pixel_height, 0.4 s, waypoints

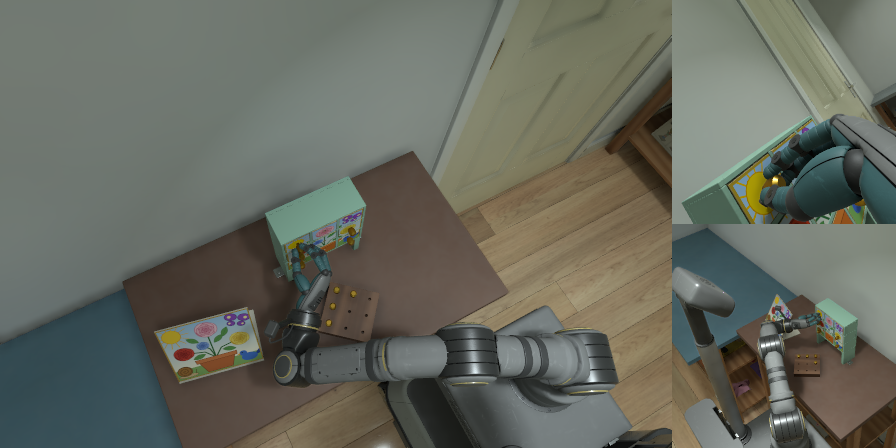R -49 891 340, -44 3 90, 86 -26 43, 6, tips 12 30 105, 20 47 105, 5 50 105. Base. Camera 1098, 2 91 41, 100 -2 0

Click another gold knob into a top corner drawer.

R298246207500500500494t501513496i499495498m500493497 B500500500
